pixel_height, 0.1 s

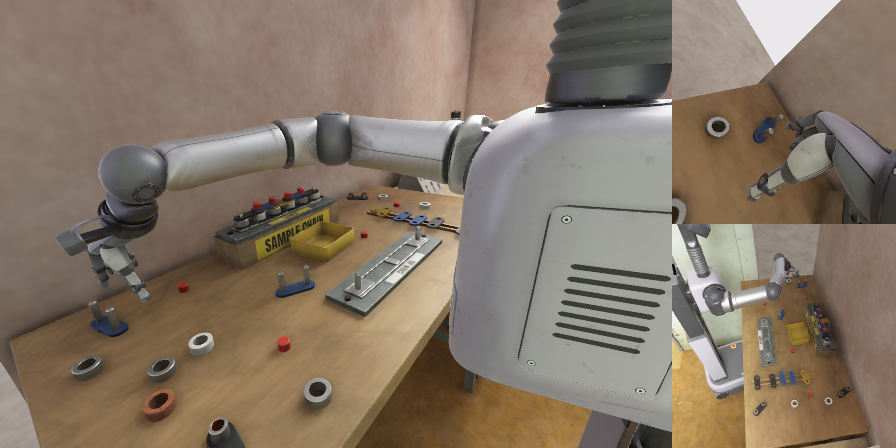R -335 243 387, 0 100 0, -90 0 44, 61, tips 13 -11 103, 13 89 104, 5 37 63, -9 34 55. Base. Camera 340, -2 38 93, 100 6 0

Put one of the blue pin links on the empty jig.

R121287097500500500499t500503501i500498501m500500500r500500500 B500500500
